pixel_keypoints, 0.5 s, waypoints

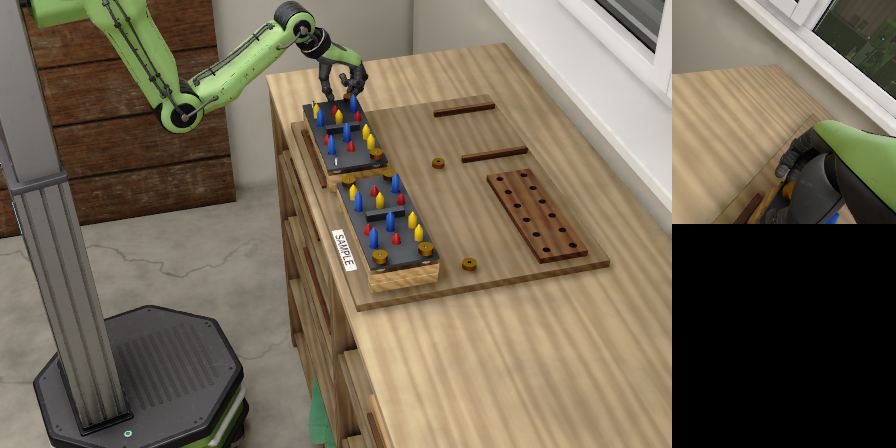R 12 -283 1981, 4 80 60, 89 -30 34, 35, tips 15 22 124, 24 71 125, 6 73 125, -10 40 66. Base. Camera 1060, -4 -80 -60

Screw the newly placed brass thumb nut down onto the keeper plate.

R510236488501316491523308488t500500500i500500500m500498500r500500500 B500500500
